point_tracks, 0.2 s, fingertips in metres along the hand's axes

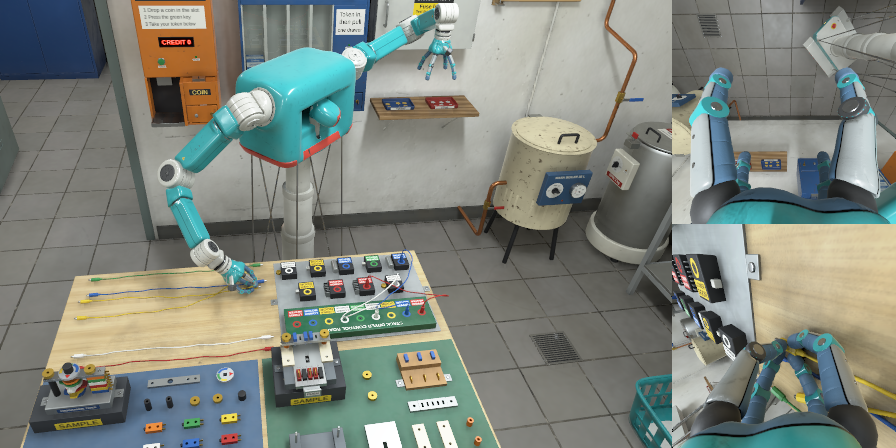R -277 204 1783, 61 53 58, -69 1 72, 7, tips 0 -5 124, 15 0 122, 0 15 122, -7 0 125. L 380 -574 2005, -4 80 60, -59 47 -66, 126, tips 0 73 123, 73 0 123, 0 -73 123, -73 0 123. Base. Camera 1267, 4 -80 -60
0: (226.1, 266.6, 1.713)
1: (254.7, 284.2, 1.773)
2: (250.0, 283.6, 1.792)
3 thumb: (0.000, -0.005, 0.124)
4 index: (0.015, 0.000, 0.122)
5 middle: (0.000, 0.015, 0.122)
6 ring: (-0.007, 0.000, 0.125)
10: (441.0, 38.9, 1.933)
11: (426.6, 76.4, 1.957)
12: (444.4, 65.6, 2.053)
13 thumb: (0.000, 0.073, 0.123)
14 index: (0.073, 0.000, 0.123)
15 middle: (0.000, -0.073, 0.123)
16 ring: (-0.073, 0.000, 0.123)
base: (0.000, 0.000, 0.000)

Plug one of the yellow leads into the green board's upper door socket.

0: (226.2, 266.2, 1.711)
1: (254.1, 283.7, 1.774)
2: (250.6, 283.3, 1.789)
3 thumb: (0.000, 0.003, 0.119)
4 index: (0.008, 0.000, 0.119)
5 middle: (0.000, 0.009, 0.119)
6 ring: (0.006, 0.000, 0.117)
10: (441.0, 38.9, 1.932)
11: (426.7, 76.5, 1.956)
12: (444.5, 65.6, 2.053)
